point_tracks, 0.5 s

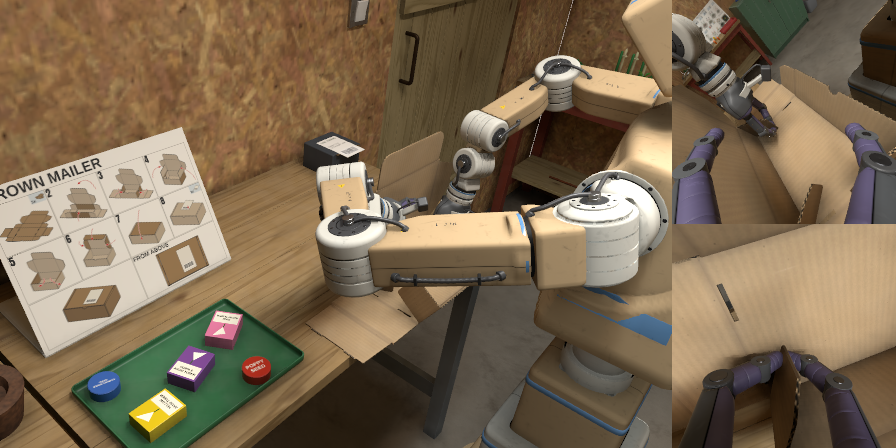R 223 70 1387, -28 84 47, -84 3 -55, 0, tips 0 -8 142, 0 4 144. L 175 23 1202, 64 25 72, 15 88 -44, 126, tips 0 73 146, 0 -72 147. Base. Camera 1603, 8 -84 -54
0: (452.5, 208.8, 1.330)
1: (436.3, 253.3, 1.392)
2: (429.7, 253.8, 1.381)
3: (0.000, -0.008, 0.142)
4: (0.000, 0.004, 0.144)
10: (388.4, 219.1, 1.115)
11: (431.8, 268.6, 1.170)
12: (415.8, 202.5, 1.234)
13: (0.000, 0.073, 0.146)
14: (0.000, -0.072, 0.147)
base: (0.000, 0.000, 0.000)

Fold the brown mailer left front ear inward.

0: (452.7, 212.9, 1.334)
1: (437.1, 257.4, 1.395)
2: (430.6, 258.0, 1.384)
3: (0.000, 0.015, 0.128)
4: (0.000, -0.034, 0.114)
10: (383.3, 286.1, 1.078)
11: (450.6, 294.3, 1.129)
12: (396.4, 244.1, 1.194)
13: (0.000, 0.072, 0.146)
14: (0.000, -0.072, 0.146)
